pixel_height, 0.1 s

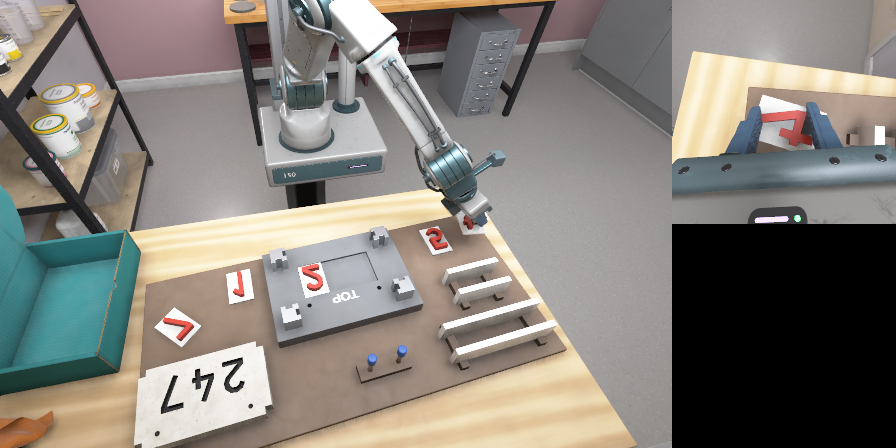R 320 608 564, 52 82 24, 42 -1 -91, 48. Base. Camera 702, 0 76 66, 100 0 0

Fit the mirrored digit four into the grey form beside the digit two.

R469211108500520500490 B500500500
